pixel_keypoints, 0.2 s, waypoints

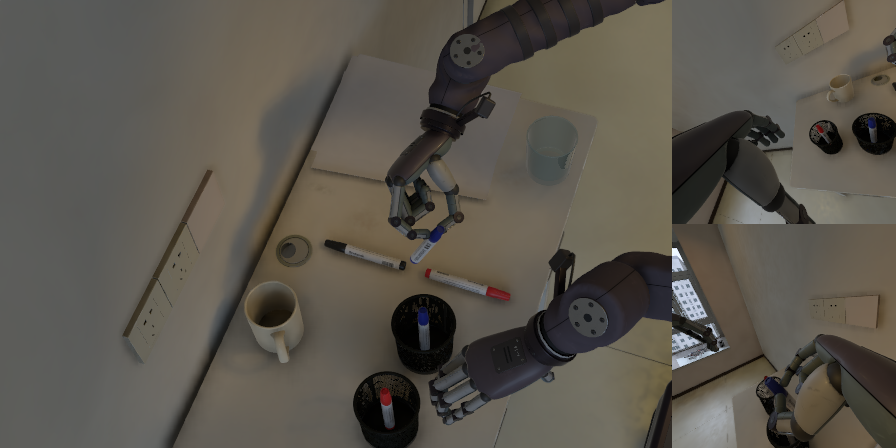R 138 20 1542, 24 96 12, -94 26 -23, 2, tips 16 28 122, 17 53 124, 7 37 66, -9 36 58, -23 35 52. L 203 203 1389, 10 50 86, 99 -16 -1, 114, tips 15 24 137, 21 -109 141, 4 -109 141, -13 -110 136, -28 -111 118. Camera 1616, -9 -50 -86

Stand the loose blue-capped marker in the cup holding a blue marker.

R568413508590535493579539495t501507497i501492495m500500500r500500500l500500500 L661680500709724500606749500
